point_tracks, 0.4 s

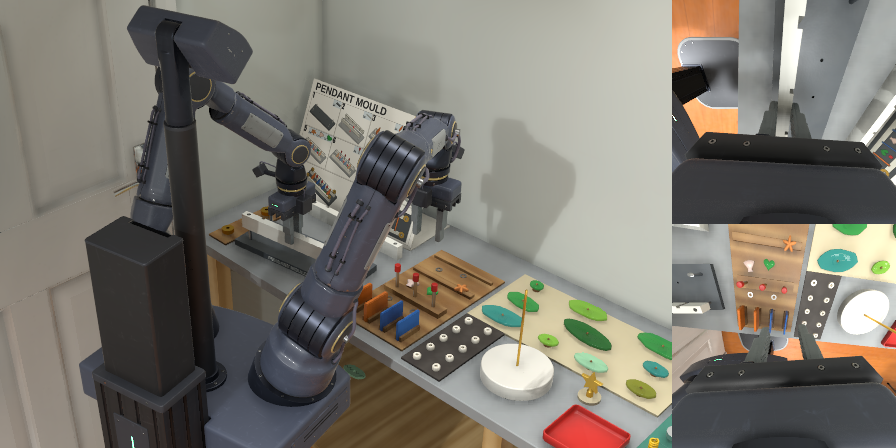R 184 14 1937, 0 86 52, 84 28 -47, 40. L -96 27 2194, 0 85 52, 62 -41 67, 18. Camera 1236, 0 -85 -52
0: (430.4, 177.1, 1.875)
1: (414.1, 225.7, 1.951)
2: (440.7, 234.4, 1.923)
10: (290.9, 188.8, 2.132)
11: (297.7, 231.5, 2.207)
12: (287.0, 238.5, 2.182)

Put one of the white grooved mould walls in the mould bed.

0: (430.4, 177.0, 1.875)
1: (414.0, 225.7, 1.951)
2: (440.6, 234.4, 1.923)
10: (291.5, 189.0, 2.132)
11: (295.8, 233.3, 2.202)
12: (290.0, 237.0, 2.188)
